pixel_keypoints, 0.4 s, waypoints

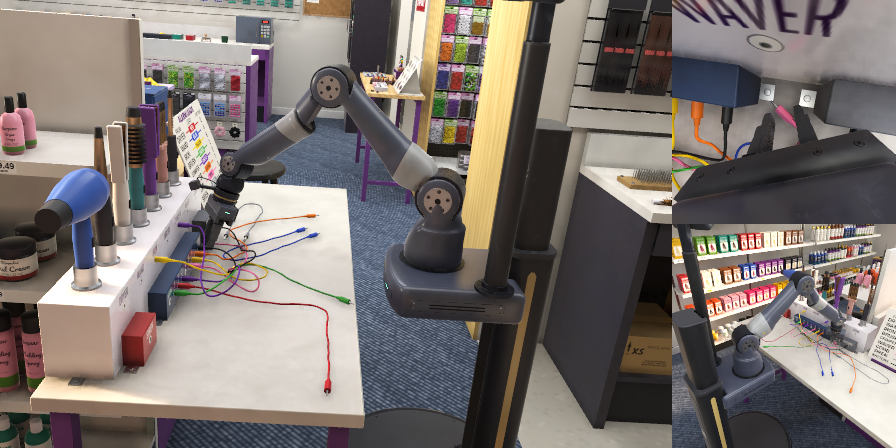R -342 49 1649, -37 91 18, -43 -34 84, 30. Base. Camera 661, 7 -94 -35

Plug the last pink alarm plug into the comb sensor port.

R387468501374533501370523501 B500500500
